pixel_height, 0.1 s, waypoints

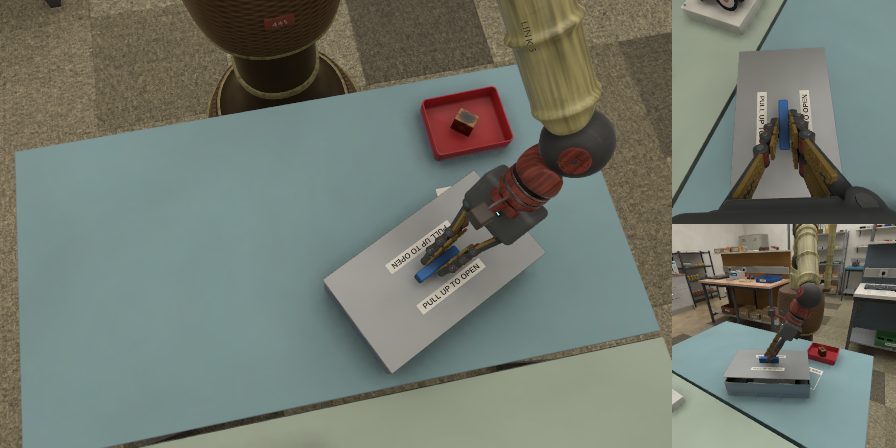R 170 786 175, -41 86 -31, -59 1 80, 15. Camera 914, 1 96 28, 100 -1 0

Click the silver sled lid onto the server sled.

R441259123501500499485
